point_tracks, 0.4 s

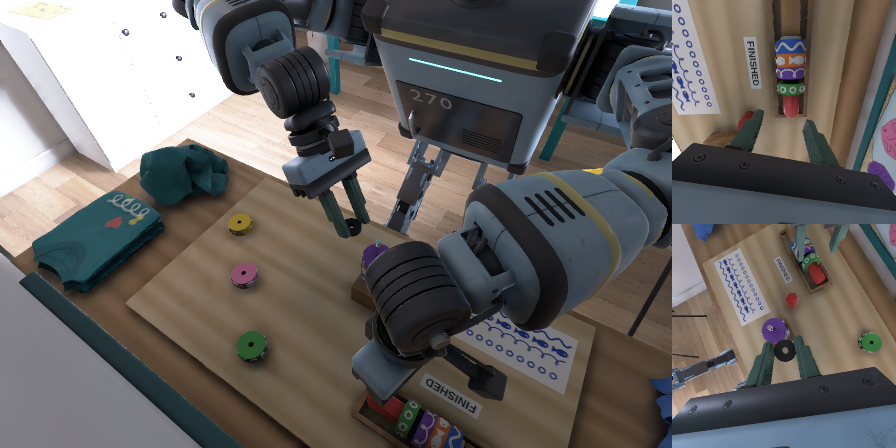R 24 -2 556, 37 84 41, -74 53 -41, 29. L 78 195 479, 5 64 76, -75 53 -40, 56. Base. Camera 1416, -4 -65 -75
0: (319.8, 146.6, 0.507)
1: (363.0, 212.8, 0.566)
2: (339.0, 230.2, 0.546)
10: (404.8, 337.4, 0.388)
11: (375.0, 397.7, 0.464)
12: (415.9, 356.4, 0.494)
base: (0.000, 0.000, 0.000)

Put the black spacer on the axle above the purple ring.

0: (339.7, 152.1, 0.499)
1: (374.6, 223.7, 0.552)
2: (364.9, 231.1, 0.544)
10: (404.9, 337.6, 0.388)
11: (375.1, 397.9, 0.464)
12: (416.0, 356.5, 0.494)
